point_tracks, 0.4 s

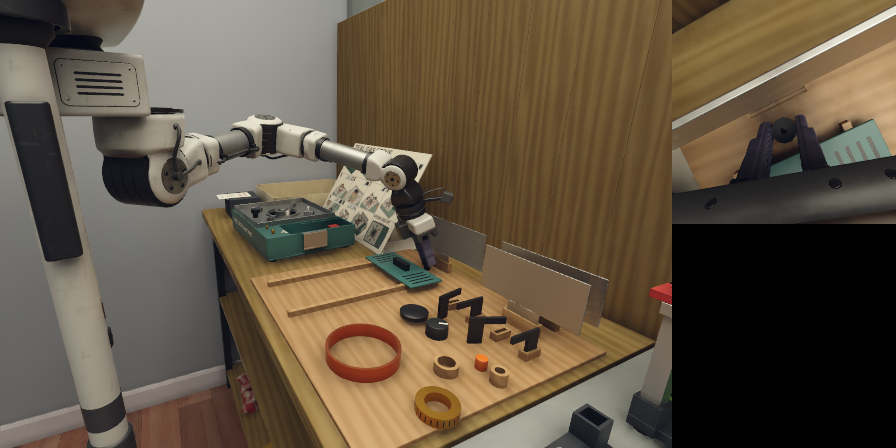R 219 82 871, 36 87 34, 21 28 -94, 25. Base. Camera 1217, 1 -96 -29
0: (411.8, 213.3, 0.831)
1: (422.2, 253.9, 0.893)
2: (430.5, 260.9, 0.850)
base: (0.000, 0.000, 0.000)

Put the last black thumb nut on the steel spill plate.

0: (411.2, 206.3, 0.828)
1: (423.9, 249.3, 0.878)
2: (427.6, 252.2, 0.859)
